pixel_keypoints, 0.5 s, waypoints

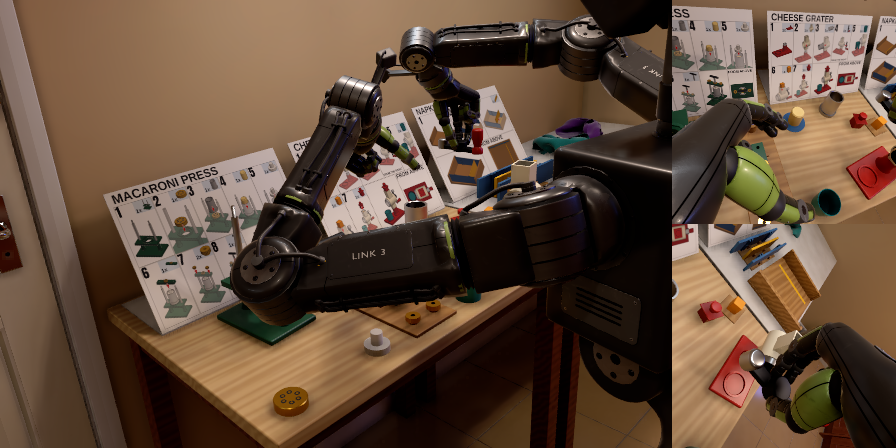R 253 -172 1249, 25 94 22, 61 -33 72, 19, tips 15 28 124, 23 61 125, 5 63 125, -10 43 56, -22 42 50. L 100 -108 1071, 66 47 58, 61 10 -79, 85, tips 15 3 124, 24 -96 125, 6 -97 125, -10 -40 66, -22 -39 59. Base. Camera 611, -8 -93 -36

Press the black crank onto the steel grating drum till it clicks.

R609288500618375504624372496t502534486i497483493m500483492r500499500l500500500 L511351499578409498535406502t500501500i500499500m500499500r500500501l500500499 B525380462
